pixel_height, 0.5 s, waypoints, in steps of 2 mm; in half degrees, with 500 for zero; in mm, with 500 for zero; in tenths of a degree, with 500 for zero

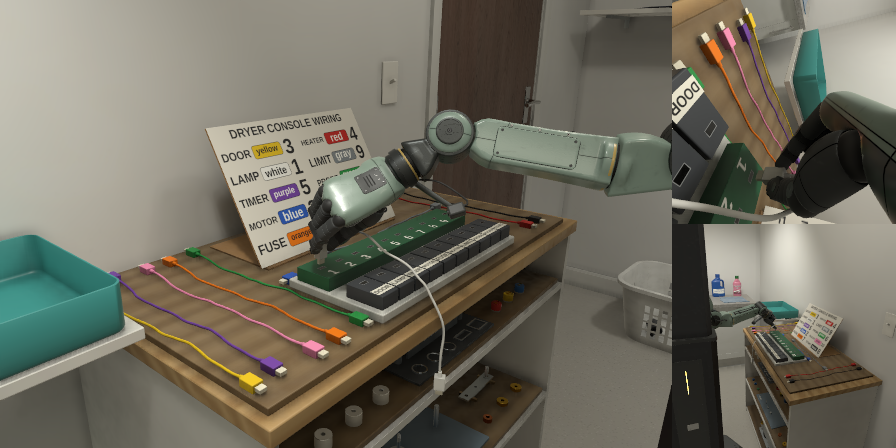R -20 318 841, -49 76 42, -74 -10 -66, 2, tips 20 41 148, 21 71 150, 8 54 76, -14 52 68. Base. Camera 1267, 0 32 95, 100 0 0

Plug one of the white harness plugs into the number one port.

R323243474500500500498t503531487i506468485m500500500r500500500 B500500500
